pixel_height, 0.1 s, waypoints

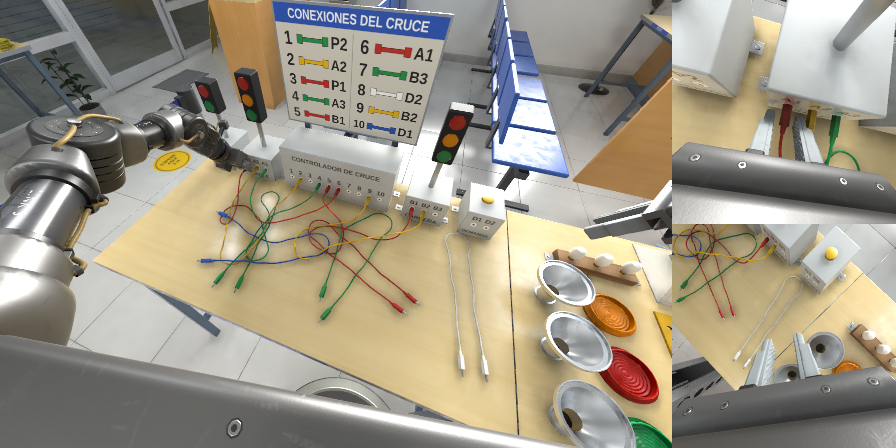R 431 321 250, -25 91 34, 81 0 59, 26. L -319 557 700, 19 84 50, 94 0 -35, 25. Base. Camera 618, 0 78 62, 100 0 0

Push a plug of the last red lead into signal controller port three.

R601226297 L242164072500502500500 B500500499
